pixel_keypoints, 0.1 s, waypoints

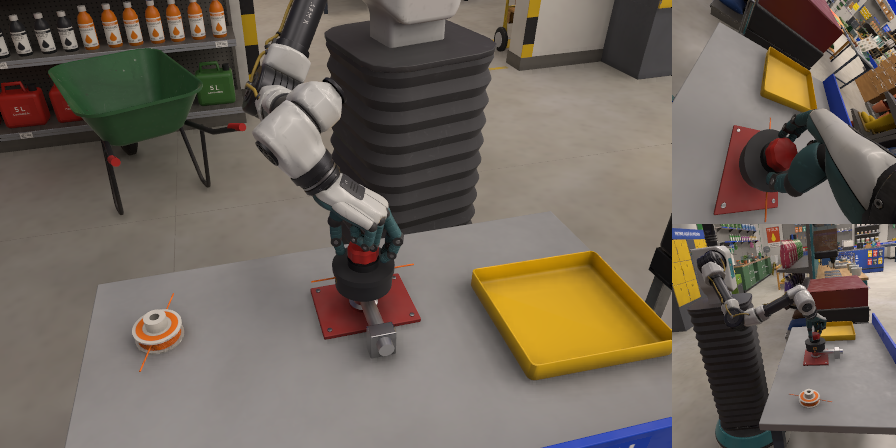R 42 40 861, 3 82 57, 99 7 -15, 54, tips 15 12 124, 24 81 126, 6 81 125, -10 40 60, -22 40 54. Base. Camera 638, -3 -83 -56

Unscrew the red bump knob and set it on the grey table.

R527438501508526514545549486t500500500i500501500m501500500r500500502l501499505 B500500500
